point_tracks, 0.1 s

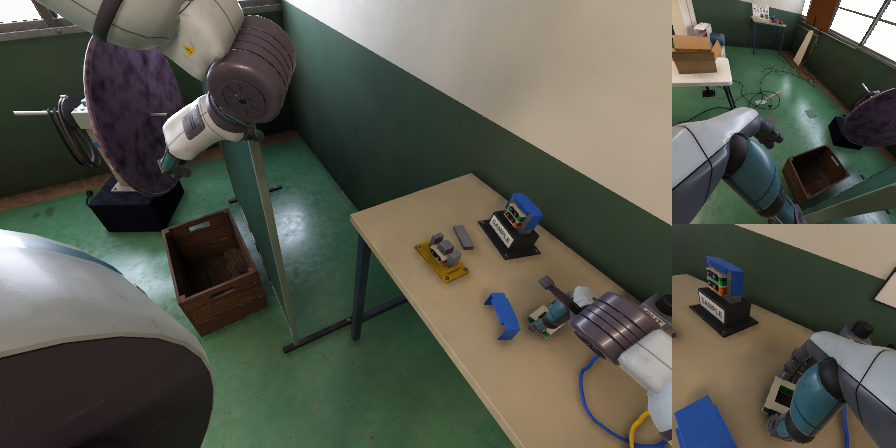R 482 215 713, -13 52 84, 85 -37 36, 53, tips 21 20 153, 30 94 155, 6 94 154. L -212 -136 563, -3 5 100, 93 -37 4, 119, tips 21 13 152, 30 -130 154, 6 -130 154. Base. Camera 685, 0 -70 -72
0: (588.6, 300.4, 0.612)
1: (536.1, 324.9, 0.699)
2: (555.6, 309.4, 0.726)
3: (0.021, 0.020, 0.153)
4: (0.030, 0.094, 0.155)
5: (0.006, 0.094, 0.154)
10: (188.0, 123.6, 0.444)
11: (253.6, 134.2, 0.566)
12: (180.9, 161.6, 0.561)
13: (0.021, 0.013, 0.152)
14: (0.030, -0.130, 0.154)
15: (0.006, -0.130, 0.154)
base: (0.000, 0.000, 0.000)

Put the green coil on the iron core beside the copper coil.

0: (588.2, 300.9, 0.613)
1: (538.0, 323.6, 0.703)
2: (553.1, 311.6, 0.724)
3: (0.024, 0.058, 0.144)
4: (0.030, 0.067, 0.149)
5: (0.006, 0.079, 0.151)
10: (188.0, 123.3, 0.444)
11: (253.7, 134.0, 0.566)
12: (180.9, 161.4, 0.560)
